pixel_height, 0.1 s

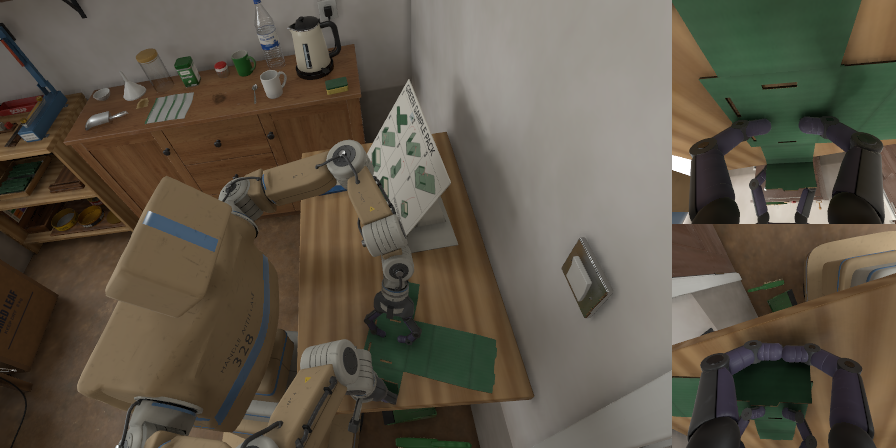R -68 918 210, 5 100 7, -95 3 32, 0, tips 0 -9 124, 0 5 121. L -14 921 334, -13 91 -38, 94 -1 -34, 28, tips 0 24 128, 0 -21 128. Base. Camera 922, -13 79 60, 99 16 0

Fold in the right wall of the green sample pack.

R371391000506501500521t500489506i500514509 L389340000500500501506t500502502i500497502 B500500500
